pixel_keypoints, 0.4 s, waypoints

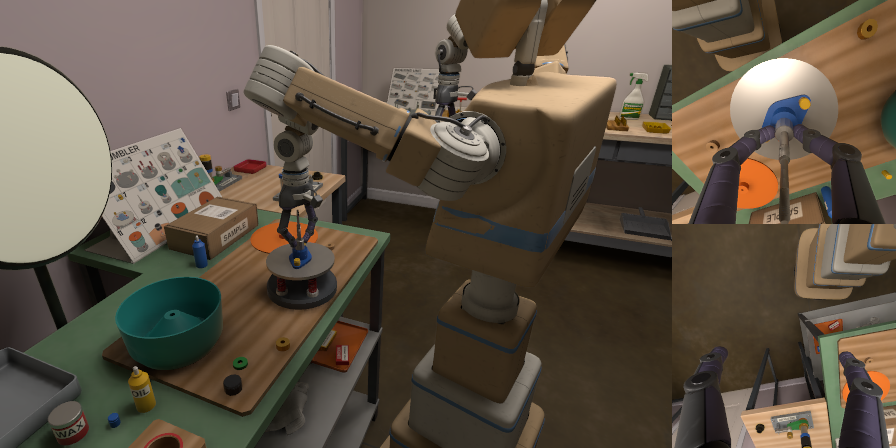R 328 -274 1302, 1 90 44, -62 36 -70, 126, tips 0 -74 146, 0 74 147. L -88 37 1025, 2 90 44, -73 31 -60, 18, tips 0 18 146, 0 -17 147. Base. Camera 1495, -1 -90 -45

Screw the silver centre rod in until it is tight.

R609305500 L460453500458521513467523487t500496498i500507498 B500500500
